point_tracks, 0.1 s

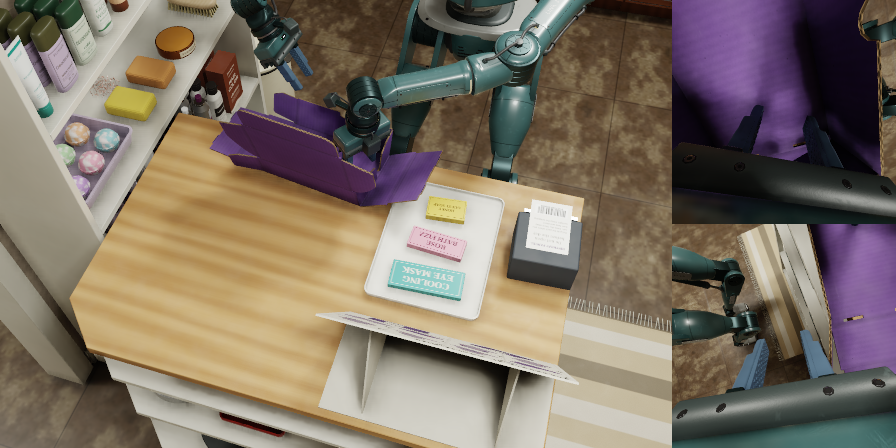R -77 -327 1656, 51 68 53, -44 74 -52, 40. L 51 -134 1580, -1 51 86, 83 -47 29, 50. Base. Camera 2051, -4 -58 -82
0: (271.0, 33.2, 1.592)
1: (306.9, 68.3, 1.672)
2: (294.4, 85.5, 1.641)
10: (361.2, 125.1, 1.477)
11: (372.2, 152.9, 1.591)
12: (345.3, 167.7, 1.570)
base: (0.000, 0.000, 0.000)

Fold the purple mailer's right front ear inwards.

0: (268.7, 44.1, 1.618)
1: (305.2, 77.0, 1.700)
2: (291.0, 96.4, 1.665)
10: (361.7, 131.4, 1.491)
11: (372.2, 158.2, 1.605)
12: (345.6, 172.9, 1.585)
